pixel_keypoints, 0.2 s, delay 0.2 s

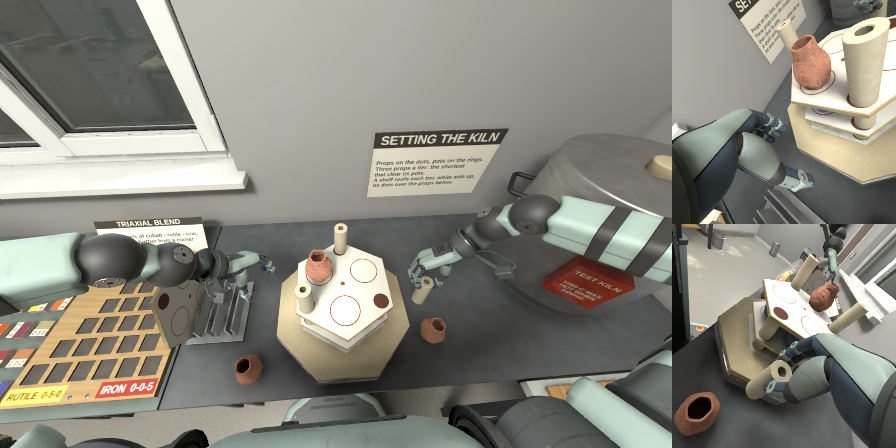R 218 145 543, -2 83 56, -100 -7 6, 24, tips 13 21 104, 18 57 105, 4 57 106, -11 51 103. L -176 138 520, 20 76 62, -41 64 -65, 67, tips 12 1 105, 18 -79 106, 3 -79 106, -11 -79 102. Base. Head -4 49. Camera 699, 0 -66 -75

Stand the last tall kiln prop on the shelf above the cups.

R586497288583569322568572311t501514497i499492498m500494498r500500500 L380601541389675519421637486t500499500i500501500m500500500r500500500
